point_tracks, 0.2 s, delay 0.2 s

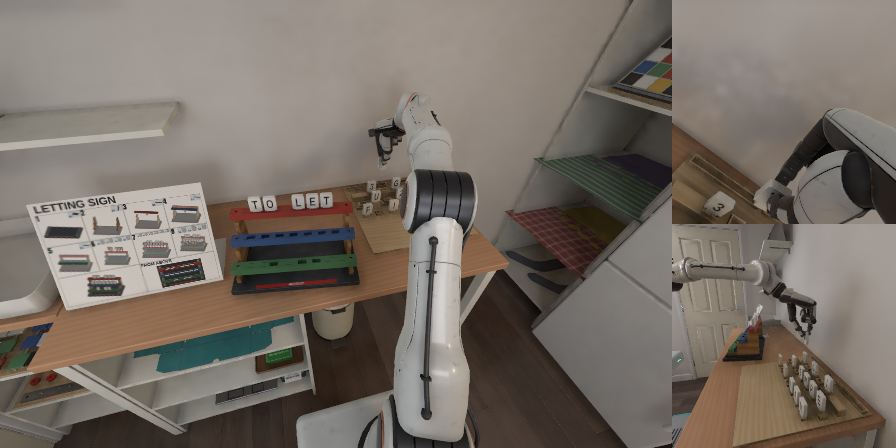R 179 -253 1000, 7 60 80, -23 -77 60, 0, tips 21 51 176, 23 80 178, 9 63 92, -14 60 81, -31 59 74. Base. Camera 677, 0 -75 -66
0: (384.6, 128.3, 0.904)
1: (383.0, 157.9, 0.994)
2: (381.3, 154.6, 1.006)
3: (0.021, 0.051, 0.176)
4: (0.023, 0.080, 0.178)
5: (0.009, 0.063, 0.092)
6: (-0.014, 0.060, 0.081)
7: (-0.031, 0.059, 0.074)
base: (0.000, 0.000, 0.000)

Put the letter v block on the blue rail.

0: (363.6, 123.0, 0.834)
1: (367.3, 154.8, 0.924)
2: (365.7, 151.2, 0.936)
3: (0.022, 0.057, 0.175)
4: (0.024, 0.075, 0.177)
5: (0.009, 0.063, 0.091)
7: (-0.030, 0.059, 0.074)
